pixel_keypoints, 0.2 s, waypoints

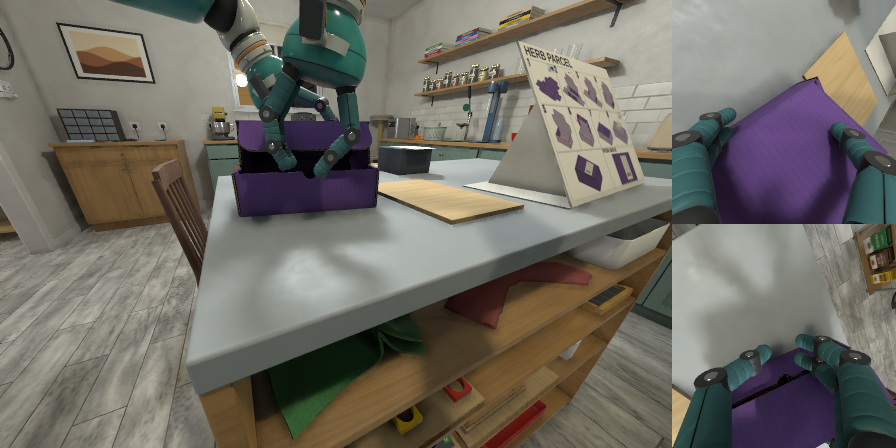R -40 -79 279, -25 91 33, -97 -25 -3, 25, tips 0 -23 145, 12 21 147, -12 19 146. L -51 -149 428, 50 74 46, 83 -25 -50, 108, tips 0 62 145, 12 -60 147, -12 -66 145. Base. Camera 251, 0 -92 -38

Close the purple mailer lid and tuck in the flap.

R488242530485411553448395551t500499500i500500500m500504501 L435290501498367511452403489t500499501i500500500m500510502 B500500500
